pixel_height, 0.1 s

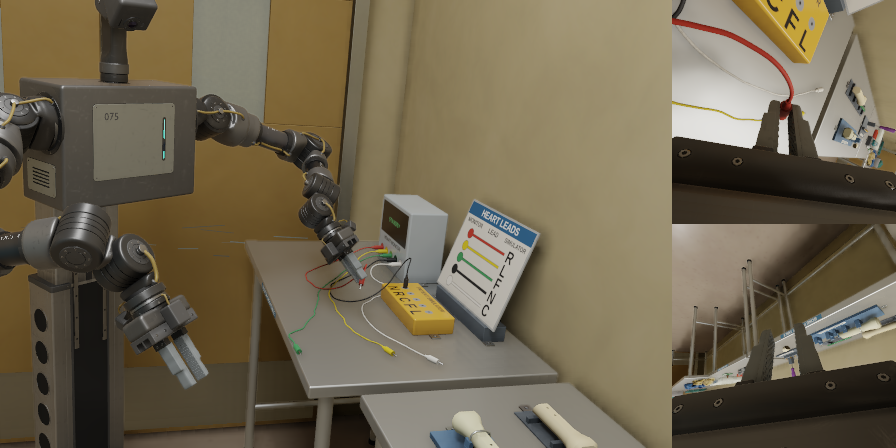R -180 514 931, 60 76 -24, 38 0 93, 24. L 110 566 1605, 61 69 -39, 36 -68 -64, 11. Base. Camera 688, 2 26 97, 100 -9 0

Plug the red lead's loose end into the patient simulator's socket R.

R192374174 L363273124514505490489
